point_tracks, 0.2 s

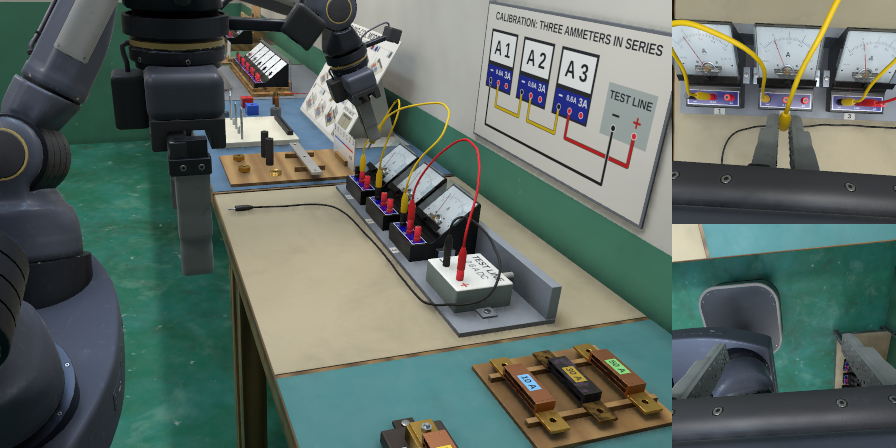R -111 -2 481, -3 91 40, 28 40 -87, 110. L 63 -161 1114, 32 82 48, 24 42 -87, 10. Base. Camera 479, 3 -91 -40
0: (177.9, 59.5, 0.433)
1: (182.4, 190.5, 0.538)
2: (196.8, 258.8, 0.425)
10: (349.8, 67.2, 1.056)
11: (373.3, 133.6, 1.101)
12: (368.4, 128.7, 1.127)
base: (0.000, 0.000, 0.000)

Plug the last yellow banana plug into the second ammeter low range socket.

0: (177.6, 59.3, 0.433)
1: (182.2, 190.3, 0.538)
2: (196.6, 258.5, 0.425)
10: (346.9, 84.7, 1.064)
11: (383.2, 141.4, 1.114)
12: (379.5, 138.0, 1.131)
